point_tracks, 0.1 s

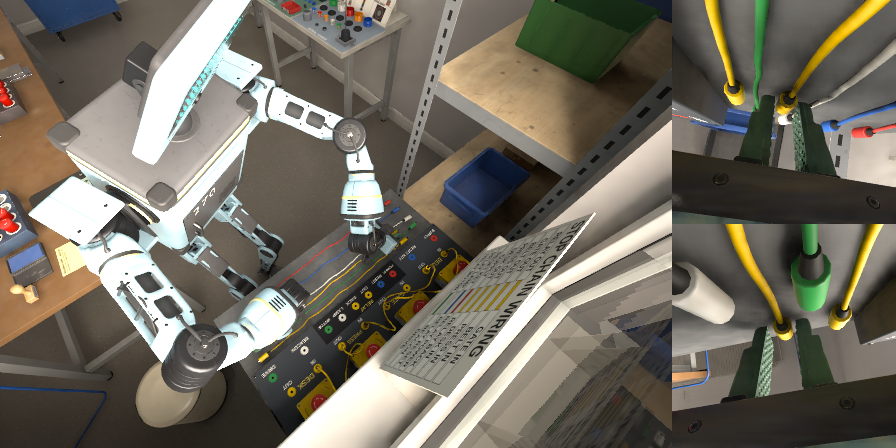R -237 353 915, -58 75 31, 65 66 -39, 21. L 204 31 1091, 59 -12 80, -65 -66 39, 17. Base. Camera 983, -1 -50 -87
0: (275.7, 315.7, 0.878)
1: (250.9, 336.9, 0.923)
2: (258.5, 348.2, 0.907)
10: (376.5, 237.2, 0.995)
11: (389.2, 228.4, 1.098)
12: (396.9, 235.5, 1.083)
base: (0.000, 0.000, 0.000)

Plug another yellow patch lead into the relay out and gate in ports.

0: (276.2, 315.7, 0.881)
1: (251.4, 336.9, 0.926)
2: (259.0, 348.1, 0.910)
10: (376.4, 238.1, 0.999)
11: (389.0, 229.2, 1.102)
12: (396.9, 236.5, 1.087)
